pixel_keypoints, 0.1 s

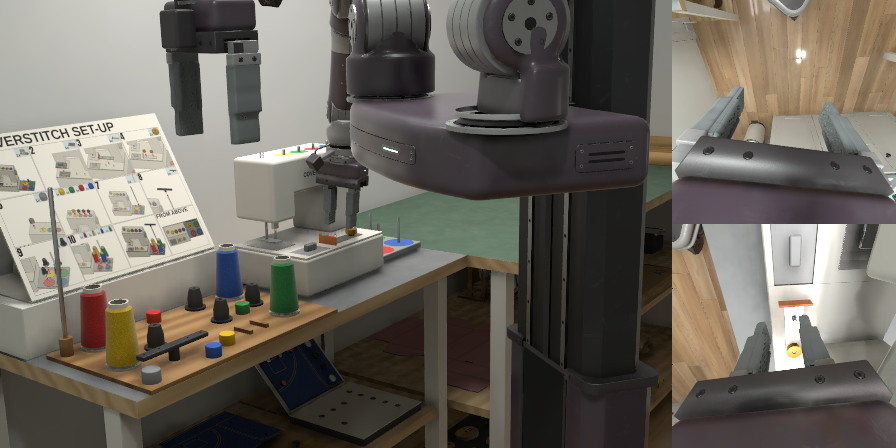R 9 -9 1826, -4 96 27, -88 -16 46, 38. L -119 -97 896, 3 97 22, 63 15 -76, 94. Base. Camera 537, -3 -97 -23

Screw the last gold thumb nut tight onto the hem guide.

R490413479503504479476500475 L372169500 B500500500
